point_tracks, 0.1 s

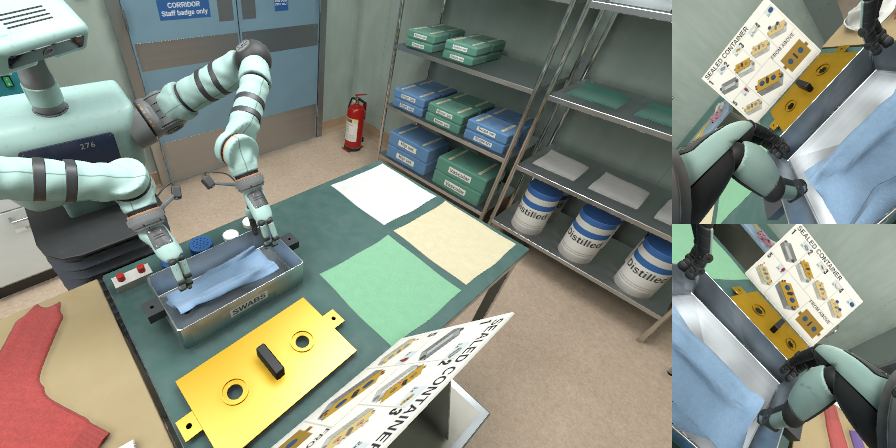R -319 104 722, -5 76 64, 65 51 -56, 51, tips 13 8 105, 18 74 106, 4 70 106. L -172 31 821, -7 76 65, -65 -53 55, 41, tips 13 -14 104, 18 -67 106, 3 -68 105. Base. Camera 1517, 6 -76 -65
0: (162.9, 229.5, 0.645)
1: (171.2, 263.8, 0.742)
2: (185.5, 284.6, 0.703)
3: (0.013, 0.008, 0.105)
4: (0.018, 0.074, 0.106)
5: (0.004, 0.070, 0.106)
10: (256.5, 194.2, 0.744)
11: (253.6, 229.3, 0.838)
12: (267.6, 243.6, 0.805)
13: (0.013, -0.014, 0.104)
14: (0.018, -0.067, 0.106)
15: (0.003, -0.068, 0.105)
base: (0.000, 0.000, 0.000)

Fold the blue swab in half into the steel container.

0: (165.9, 238.1, 0.655)
1: (174.4, 271.9, 0.750)
2: (187.1, 290.7, 0.714)
3: (0.013, 0.011, 0.105)
4: (0.017, 0.066, 0.106)
5: (0.004, 0.066, 0.105)
10: (258.5, 202.9, 0.751)
11: (255.9, 237.0, 0.844)
12: (268.8, 250.4, 0.814)
13: (0.013, -0.016, 0.104)
14: (0.018, -0.066, 0.105)
15: (0.003, -0.066, 0.105)
